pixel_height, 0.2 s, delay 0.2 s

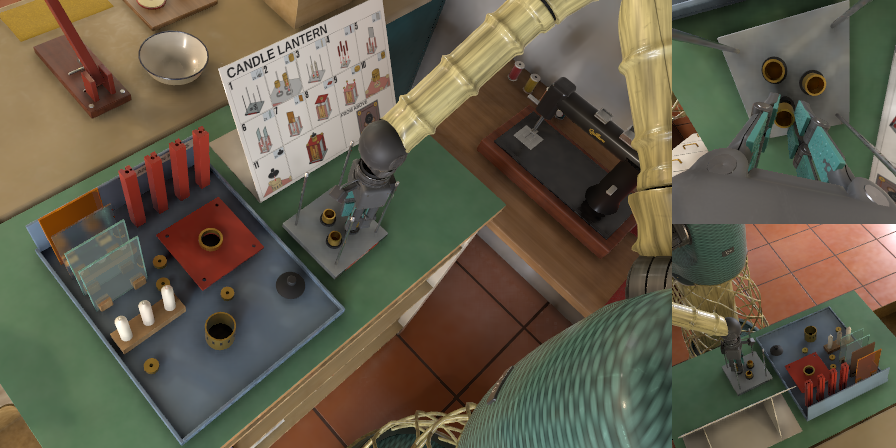R 210 990 626, -1 100 0, -25 0 97, 22. Base. Camera 1056, 14 85 51, 99 -17 0

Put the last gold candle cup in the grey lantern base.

R355216061499500500494 B500500500
